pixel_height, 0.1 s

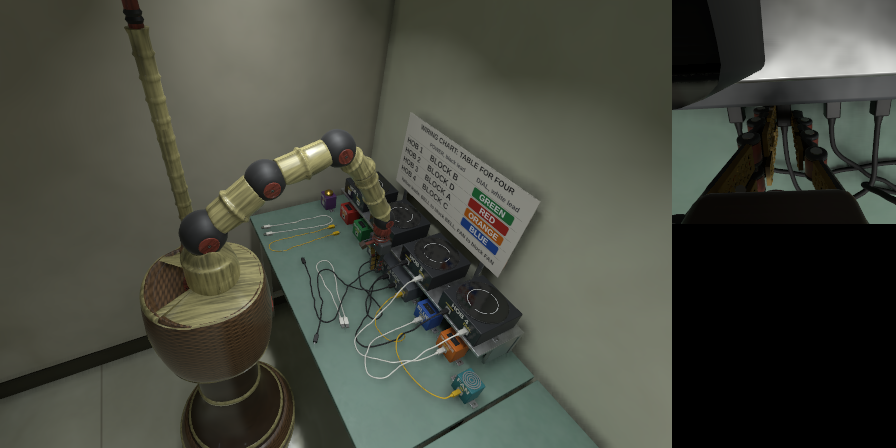R 250 1122 1027, 4 100 2, 43 0 -90, 15. Base. Camera 1164, 4 65 76, 100 -7 0

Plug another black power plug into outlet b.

R376266043501500499485 B500500500
